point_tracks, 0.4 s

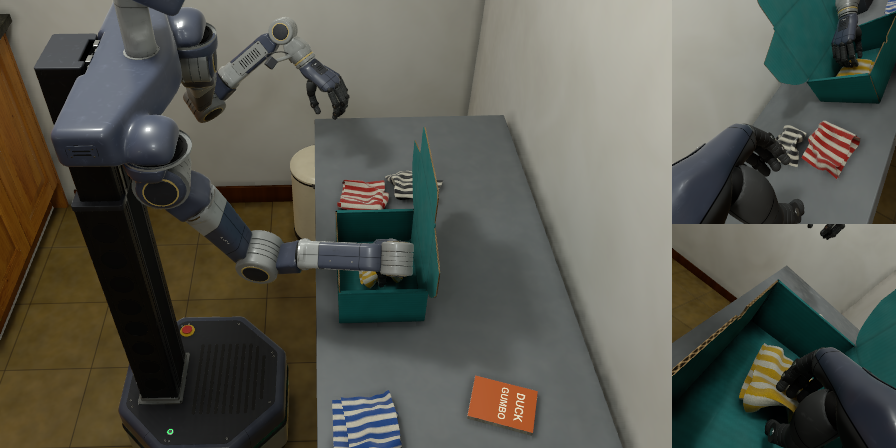R 106 117 1613, 0 64 76, -2 -76 64, 34, tips 15 22 124, 21 71 126, 4 72 126, -12 72 122, -28 74 109. L -25 -300 1823, 12 77 62, -83 -27 50, 42, tips 15 -18 124, 21 -76 125, 4 -76 125, -13 -76 122, -28 -78 110. Base. Camera 2044, 0 -72 -69
0: (382.4, 241.0, 1.521)
1: (380.5, 282.1, 1.595)
2: (378.9, 263.5, 1.630)
3: (0.015, 0.022, 0.124)
4: (0.021, 0.071, 0.126)
5: (0.004, 0.072, 0.126)
6: (-0.012, 0.072, 0.122)
7: (-0.028, 0.074, 0.109)
10: (319.5, 69.9, 1.748)
11: (316.2, 108.7, 1.839)
12: (335.4, 113.0, 1.808)
13: (0.015, -0.018, 0.124)
14: (0.021, -0.076, 0.125)
15: (0.004, -0.076, 0.125)
16: (-0.013, -0.076, 0.122)
17: (-0.028, -0.078, 0.110)
base: (0.000, 0.000, 0.000)

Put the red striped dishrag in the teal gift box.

0: (382.8, 226.2, 1.495)
1: (380.8, 270.0, 1.565)
2: (379.2, 251.7, 1.602)
4: (0.021, 0.072, 0.126)
7: (-0.028, 0.075, 0.109)
10: (319.5, 69.8, 1.749)
11: (316.2, 108.6, 1.839)
12: (335.4, 113.0, 1.808)
